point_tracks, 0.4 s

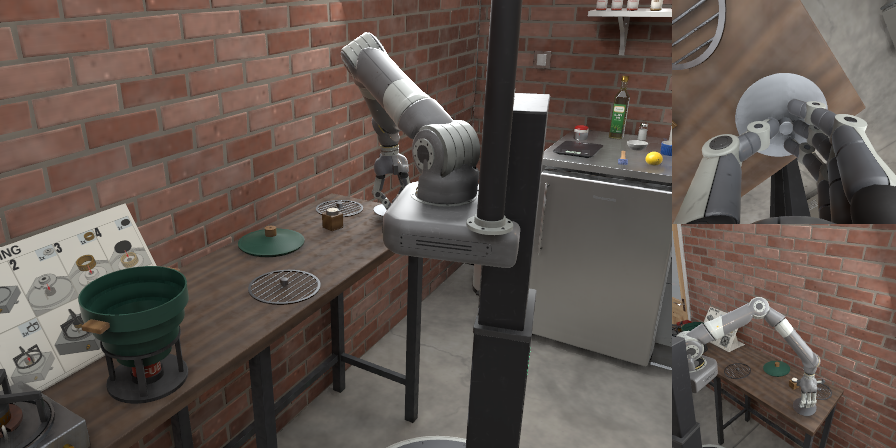R 194 -70 2033, 10 92 39, 98 -16 13, 16, tips 0 -18 175, 30 13 176, 0 22 179, -30 11 177. Camera 762, -2 -93 -37
0: (390.1, 168.3, 1.987)
1: (387.3, 203.0, 2.031)
2: (397.7, 201.3, 2.036)
3: (0.000, -0.018, 0.175)
4: (0.030, 0.013, 0.176)
5: (0.000, 0.022, 0.179)
6: (-0.030, 0.011, 0.177)

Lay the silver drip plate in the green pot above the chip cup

0: (388.7, 168.2, 1.978)
1: (388.0, 202.7, 2.023)
2: (394.3, 201.7, 2.025)
3: (0.000, -0.011, 0.173)
5: (0.000, 0.011, 0.176)
